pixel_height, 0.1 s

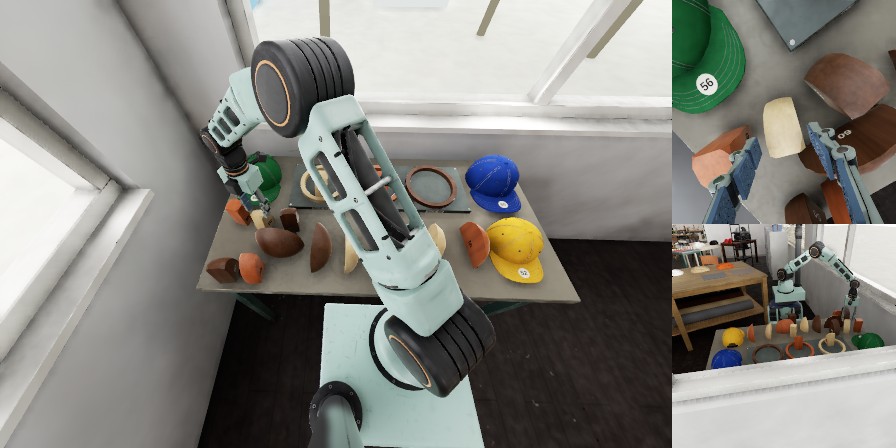R -267 615 448, 0 100 -1, 92 0 -38, 61. Base. Camera 731, 0 85 53, 100 0 0

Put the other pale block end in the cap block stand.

R259214079500500500500
